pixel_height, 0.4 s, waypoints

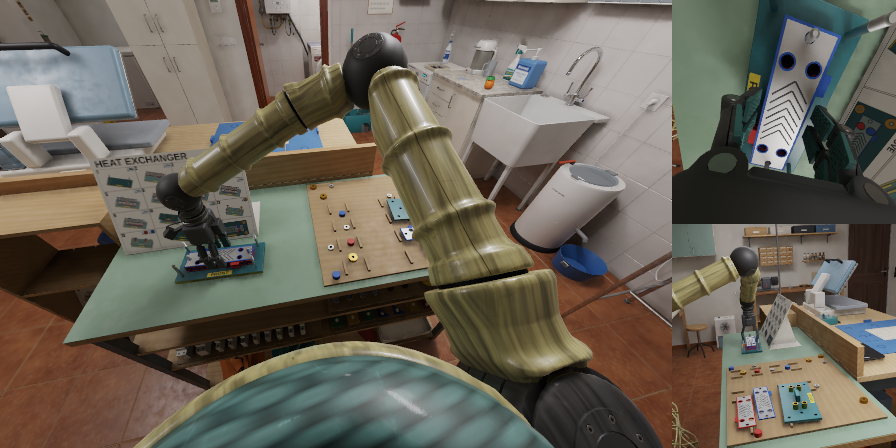R -356 546 410, 1 100 0, -16 0 99, 66. Base. Head -19 46. Camera 597, 0 71 70, 100 0 0

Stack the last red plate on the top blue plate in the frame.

R215248069500500500500 B500500500
